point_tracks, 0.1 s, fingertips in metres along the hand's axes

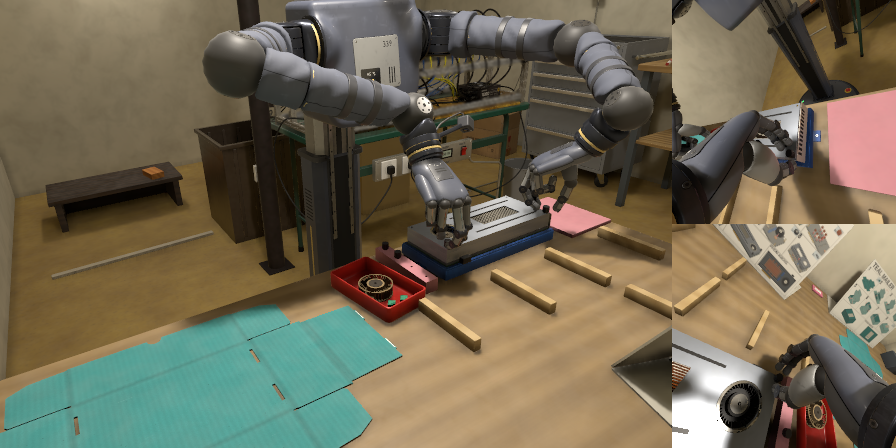R 195 22 850, 4 90 43, 39 39 -84, 20, tips 15 28 125, 24 63 125, 7 64 125, -10 40 60, -22 41 54. L 414 -40 960, 5 91 42, 87 16 -46, 21, tips 15 -28 124, 24 -65 126, 6 -64 125, -10 -41 60, -22 -40 54. Base. Camera 468, -4 -90 -43
0: (451.2, 170.6, 0.798)
1: (440.4, 231.3, 0.866)
2: (453.6, 240.7, 0.833)
3 thumb: (0.015, 0.028, 0.125)
4 index: (0.024, 0.063, 0.125)
5 middle: (0.007, 0.064, 0.125)
6 ring: (-0.010, 0.040, 0.060)
7 little: (-0.022, 0.041, 0.054)
10: (554.2, 143.2, 0.910)
11: (557.1, 204.2, 0.951)
12: (534.6, 201.1, 0.970)
13 thumb: (0.015, -0.028, 0.124)
14 index: (0.024, -0.065, 0.126)
15 middle: (0.006, -0.064, 0.125)
16 ring: (-0.010, -0.041, 0.060)
17 little: (-0.022, -0.040, 0.054)
base: (0.000, 0.000, 0.000)

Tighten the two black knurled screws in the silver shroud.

0: (450.7, 170.2, 0.798)
1: (436.5, 232.4, 0.862)
2: (456.7, 238.7, 0.838)
3 thumb: (0.015, 0.029, 0.125)
4 index: (0.024, 0.064, 0.125)
6 ring: (-0.010, 0.041, 0.062)
7 little: (-0.021, 0.039, 0.058)
10: (554.1, 142.5, 0.910)
11: (556.0, 201.7, 0.960)
12: (534.9, 202.1, 0.963)
14 index: (0.024, -0.064, 0.126)
15 middle: (0.006, -0.065, 0.125)
16 ring: (-0.010, -0.040, 0.062)
17 little: (-0.021, -0.040, 0.055)
